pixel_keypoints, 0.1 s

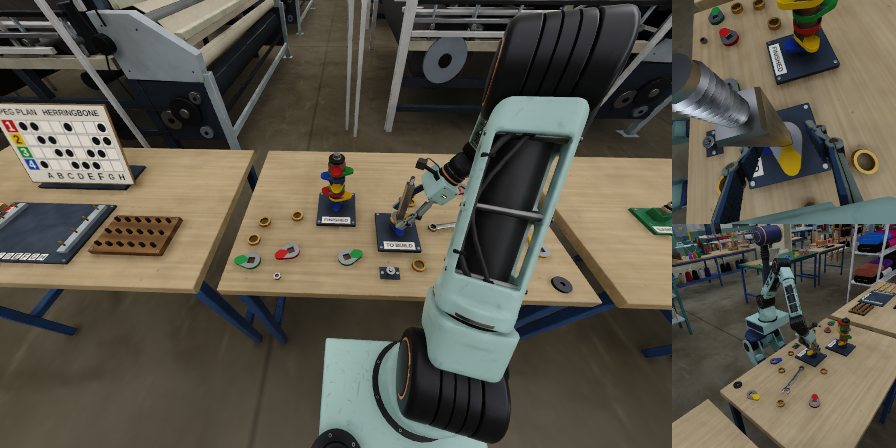R 211 -31 735, -50 52 69, 4 -78 62, 72. Base. Camera 1487, 0 -62 -78

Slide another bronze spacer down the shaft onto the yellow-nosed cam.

R597447492569499493566467494 B500500500
